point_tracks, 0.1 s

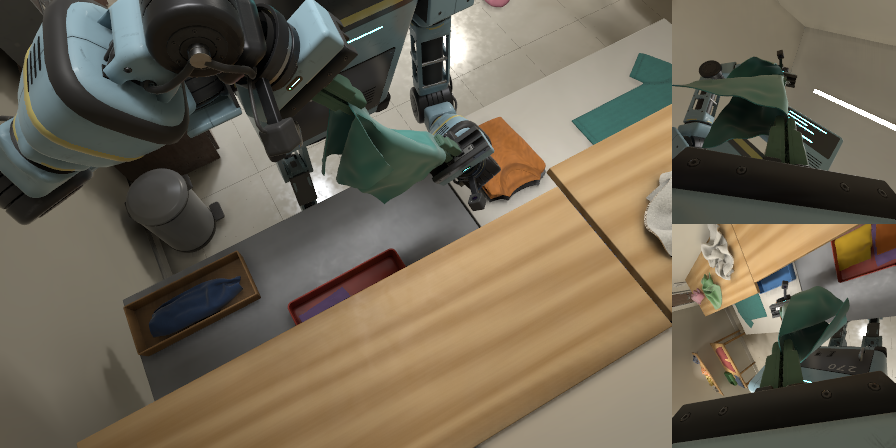R 18 -140 473, 60 9 79, -71 50 49, 2. L 167 -130 676, -58 -9 -81, 72 -52 -46, 2. Base. Camera 1045, -6 -37 -93
0: (274.8, 57.8, 0.378)
1: (357.5, 93.7, 0.467)
2: (343.4, 106.2, 0.478)
10: (461.4, 159.0, 0.773)
11: (442.8, 139.2, 0.671)
12: (431.6, 147.3, 0.681)
base: (0.000, 0.000, 0.000)

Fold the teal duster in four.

0: (288.7, 43.5, 0.370)
1: (368.5, 84.9, 0.461)
2: (353.0, 98.0, 0.472)
10: (457.6, 163.3, 0.777)
11: (442.8, 141.3, 0.672)
12: (430.9, 149.4, 0.681)
